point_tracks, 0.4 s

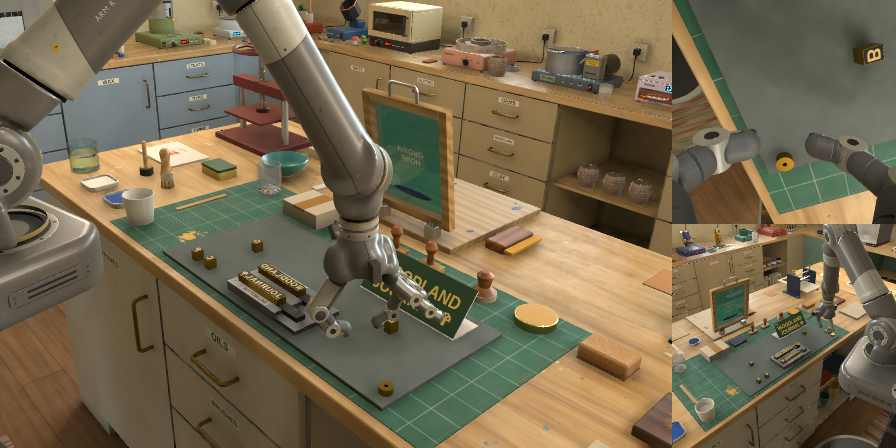R 42 169 1089, 4 90 44, 93 -20 31, 36, tips 0 -32 157, 30 125 157, 0 28 160, -30 122 160. Base. Camera 693, 2 -91 -42
0: (358.9, 263.0, 1.036)
1: (344.8, 331.7, 1.081)
2: (376.8, 323.1, 1.098)
3: (0.000, -0.032, 0.157)
4: (0.030, 0.125, 0.157)
5: (0.000, 0.028, 0.160)
6: (-0.030, 0.122, 0.160)
base: (0.000, 0.000, 0.000)

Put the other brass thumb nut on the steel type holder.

0: (374.1, 274.7, 1.002)
1: (359.1, 345.4, 1.046)
2: (389.3, 335.3, 1.067)
3: (0.000, -0.034, 0.158)
4: (0.030, 0.123, 0.158)
5: (0.000, 0.023, 0.158)
6: (-0.030, 0.124, 0.157)
